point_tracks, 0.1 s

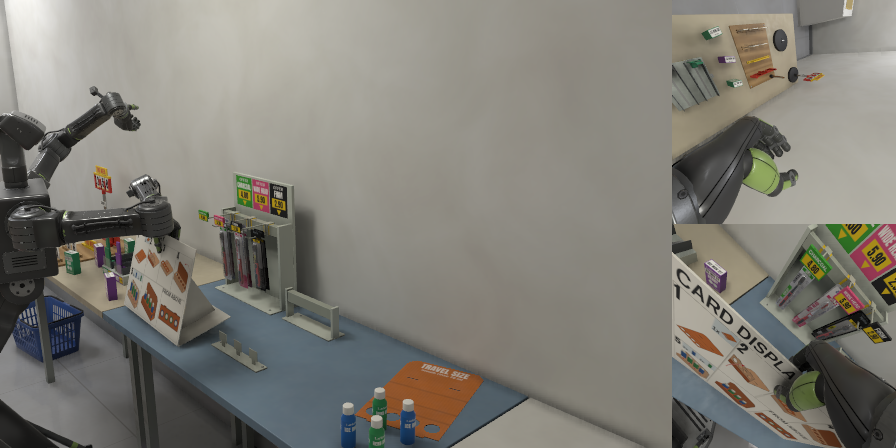R -564 82 2096, -15 99 6, 69 6 72, 0, tips 15 39 124, 20 52 124, 4 52 124, -12 50 122, -28 51 109. L -773 -425 2469, 32 -38 87, 47 -73 -50, 28, tips 15 -25 124, 21 -68 125, 4 -68 125, -13 -69 121, -27 -70 110. Base. Camera 863, -1 -97 -26
0: (166.2, 211.8, 2.089)
1: (158.5, 248.2, 2.088)
2: (164.0, 248.4, 2.103)
3: (0.015, 0.039, 0.124)
4: (0.020, 0.052, 0.124)
5: (0.004, 0.052, 0.124)
6: (-0.012, 0.050, 0.122)
7: (-0.028, 0.051, 0.109)
10: (113.4, 119.6, 2.365)
11: (134.7, 106.8, 2.457)
12: (130.7, 117.0, 2.481)
13: (0.015, -0.025, 0.124)
14: (0.021, -0.068, 0.125)
15: (0.004, -0.068, 0.125)
16: (-0.013, -0.069, 0.121)
17: (-0.027, -0.070, 0.110)
base: (0.000, 0.000, 0.000)

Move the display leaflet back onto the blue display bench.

0: (168.1, 213.5, 2.098)
1: (160.0, 249.7, 2.095)
2: (165.3, 250.1, 2.109)
3: (0.015, 0.055, 0.117)
4: (0.020, 0.040, 0.119)
5: (0.004, 0.049, 0.123)
6: (-0.012, 0.047, 0.121)
7: (-0.027, 0.050, 0.109)
14: (0.021, -0.069, 0.125)
17: (-0.027, -0.071, 0.110)
